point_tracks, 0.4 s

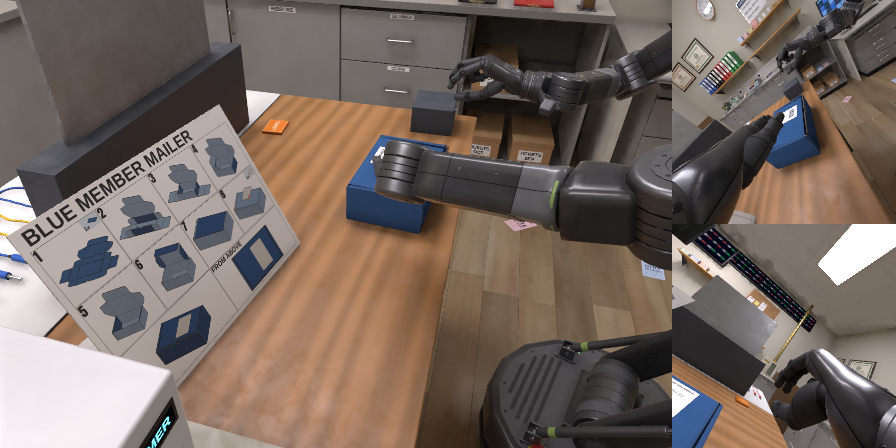R 268 -298 1152, -79 27 55, -51 -78 -35, 16, tips 15 31 124, 24 62 125, 7 62 125, -10 40 66, -21 40 59. L 119 -29 888, 3 61 79, -8 79 -61, 29, tips 55 -104 74, 27 -143 97, 5 -153 102, -18 -145 98, -40 -122 85. Base. Camera 637, 0 -81 -59
0: (508.5, 64.7, 1.086)
1: (459.2, 95.7, 1.158)
2: (452.2, 81.5, 1.146)
3: (0.015, 0.031, 0.124)
4: (0.024, 0.062, 0.125)
5: (0.007, 0.062, 0.125)
6: (-0.010, 0.040, 0.066)
7: (-0.021, 0.040, 0.059)
10: (410.7, 156.0, 0.793)
11: (404.5, 217.4, 0.873)
12: (404.5, 195.2, 0.903)
13: (0.055, -0.104, 0.074)
14: (0.027, -0.143, 0.097)
15: (0.005, -0.153, 0.102)
16: (-0.018, -0.145, 0.098)
17: (-0.040, -0.122, 0.085)
base: (0.000, 0.000, 0.000)

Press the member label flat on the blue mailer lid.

0: (508.3, 64.8, 1.086)
1: (463.5, 104.6, 1.166)
2: (447.5, 72.3, 1.137)
3: (0.015, 0.006, 0.124)
4: (0.024, 0.087, 0.125)
5: (0.007, 0.087, 0.125)
10: (410.1, 156.0, 0.794)
11: (404.0, 217.4, 0.874)
12: (404.0, 195.3, 0.903)
15: (0.005, -0.152, 0.103)
16: (-0.018, -0.145, 0.097)
